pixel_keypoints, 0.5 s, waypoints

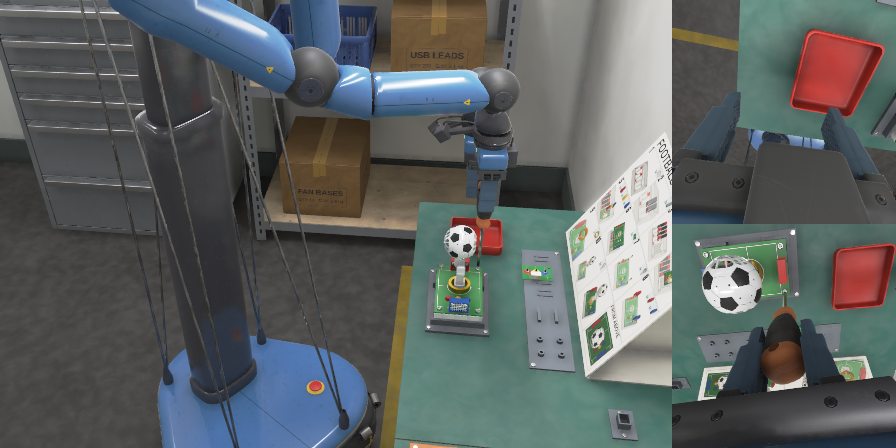R 278 -47 1441, 3 80 60, 6 -60 80, 33. L 296 -94 1668, 3 80 60, -14 60 -79, 82. Base. Camera 1045, -3 -80 -60

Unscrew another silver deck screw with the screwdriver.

R652377501642462515651458488 L639361500 B500500500
